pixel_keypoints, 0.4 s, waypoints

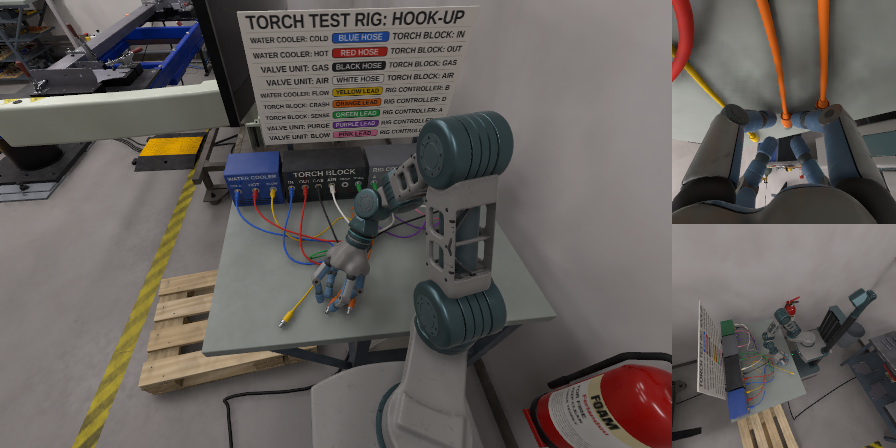R -12 189 710, -38 89 25, 24 36 -90, 34, tips 0 -27 157, 26 0 157, 0 26 157, -26 0 157. Base. Head -6 49. Camera 687, 0 -66 -75

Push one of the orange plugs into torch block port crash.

R514551504492602508498624499t500499500i500500501m500500500r500500500 E500500
